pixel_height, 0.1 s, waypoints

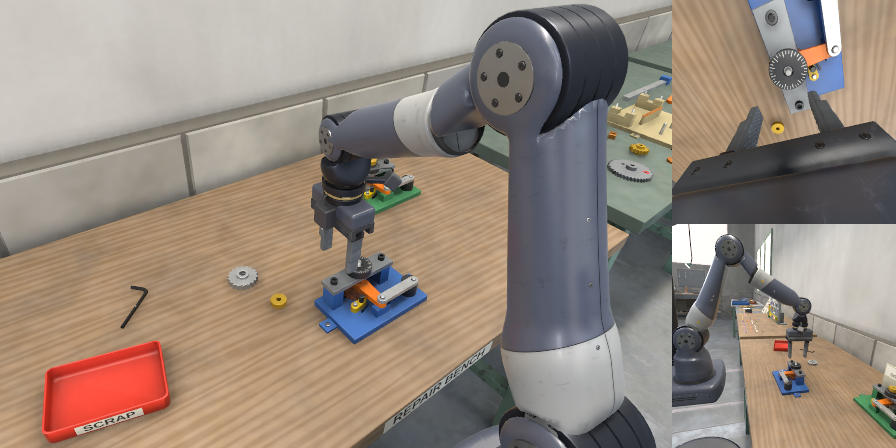R 34 534 635, 0 100 0, 59 0 -80, 62. Base. Camera 641, 3 59 80, 100 -5 0

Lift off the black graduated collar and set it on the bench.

R358255099501501500500 B500501500
